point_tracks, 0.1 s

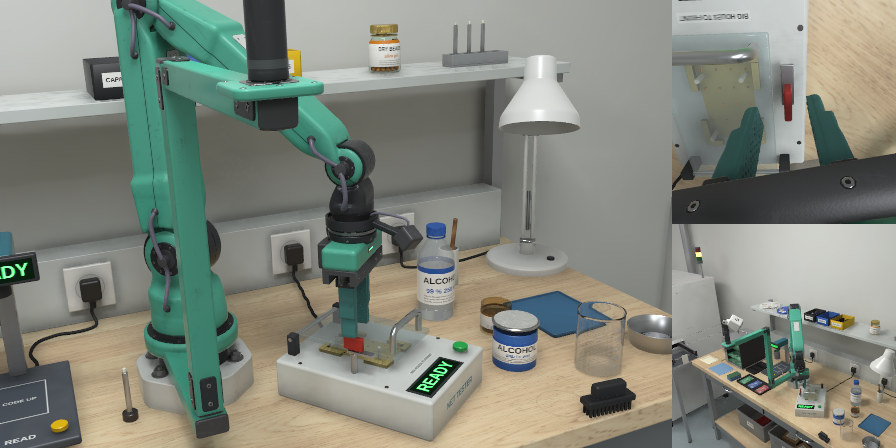R 27 132 994, 4 95 30, -35 29 -89, 38. Camera 560, -4 -95 -30
0: (351.8, 236.2, 0.959)
1: (361.3, 311.5, 1.020)
2: (347.4, 328.9, 0.969)

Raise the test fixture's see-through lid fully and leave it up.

0: (370.6, 218.3, 0.966)
1: (369.9, 293.9, 1.029)
2: (375.6, 310.6, 0.974)
